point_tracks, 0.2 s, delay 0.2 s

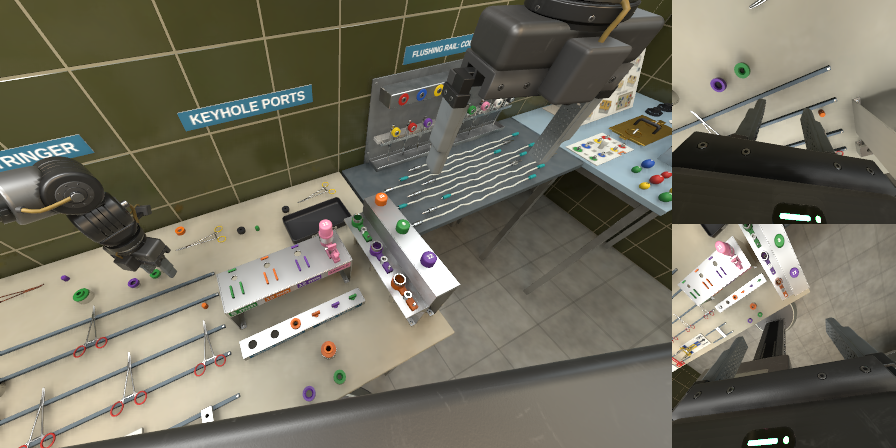R 164 -74 277, 0 61 79, 99 -11 9, 110. L -439 115 657, 0 62 79, 98 15 -12, 50. Base. Camera 696, 0 -61 -79
0: (571.1, 11.3, 0.182)
1: (431.0, 158.8, 0.271)
2: (546.4, 148.0, 0.283)
10: (130.0, 242.2, 0.563)
11: (172.3, 271.5, 0.653)
12: (147.0, 266.8, 0.661)
base: (0.000, 0.000, 0.000)

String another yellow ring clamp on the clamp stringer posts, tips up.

0: (570.9, 11.4, 0.183)
1: (431.0, 158.8, 0.272)
2: (546.3, 148.0, 0.283)
10: (155.6, 211.9, 0.620)
11: (187.2, 247.4, 0.701)
12: (172.2, 233.5, 0.728)
